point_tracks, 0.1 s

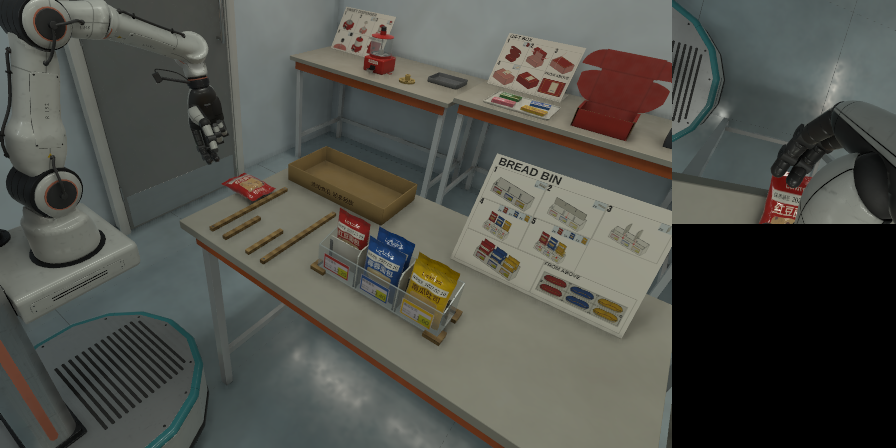R -376 -219 1278, 40 91 -12, -34 27 90, 52, tips 21 30 177, 34 103 178, 9 103 178, -14 57 94, -30 56 85. Base. Camera 723, 7 -81 -59
0: (197.4, 116.8, 1.293)
1: (212.5, 146.2, 1.246)
2: (210.8, 156.2, 1.311)
3: (0.021, 0.030, 0.177)
4: (0.034, 0.103, 0.178)
5: (0.009, 0.103, 0.178)
6: (-0.014, 0.057, 0.094)
7: (-0.030, 0.056, 0.085)
base: (0.000, 0.000, 0.000)

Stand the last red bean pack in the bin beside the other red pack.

0: (197.0, 127.0, 1.327)
1: (215.7, 151.9, 1.277)
2: (212.9, 163.8, 1.337)
7: (-0.029, 0.056, 0.084)
